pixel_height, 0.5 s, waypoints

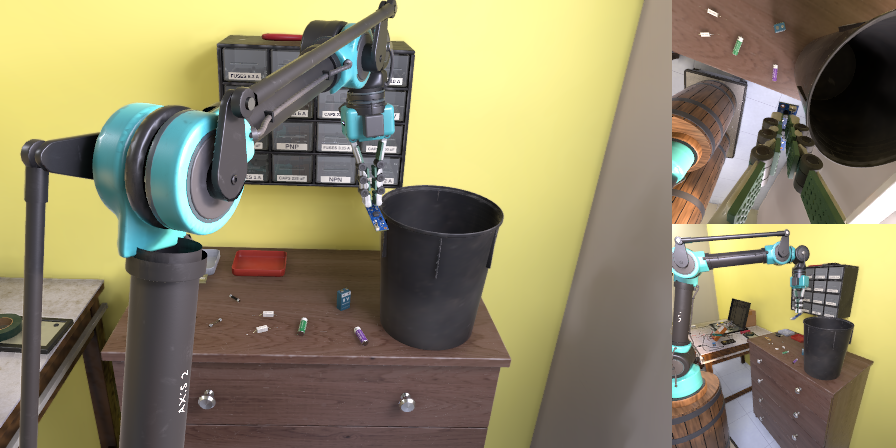R 78 365 912, 11 99 -6, 97 -10 21, 5. Camera 680, 2 42 91, 100 -4 0

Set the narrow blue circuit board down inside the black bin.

R423175343506541505495
